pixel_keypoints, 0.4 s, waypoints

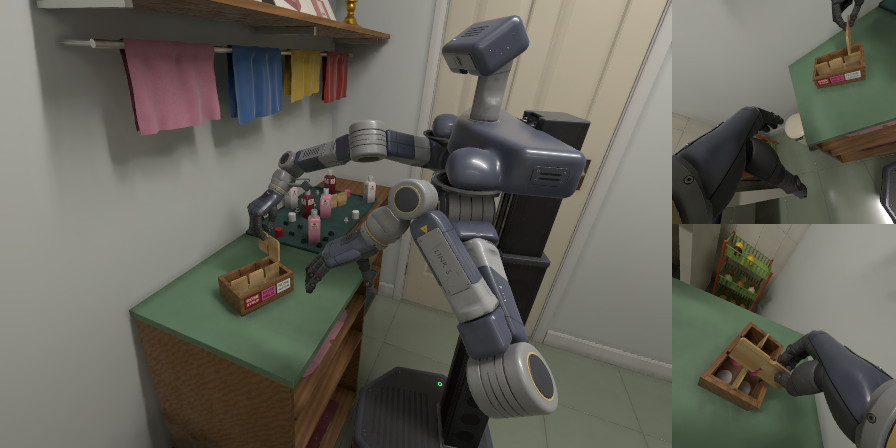R -224 34 1037, -10 92 38, -69 21 -69, 0, tips 16 40 124, 24 55 125, 6 53 126, -10 42 56, -22 42 51. L 12 123 676, -4 89 45, 98 12 -15, 96, tips 15 12 123, 21 -106 124, 4 -106 125, -13 -107 122, -28 -104 102. Base. Camera 678, 4 -89 -45

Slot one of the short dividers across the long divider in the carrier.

R422476484424530485419532485t508549464i493472484m498473481r500500500l501500500 L508512500 B500500500
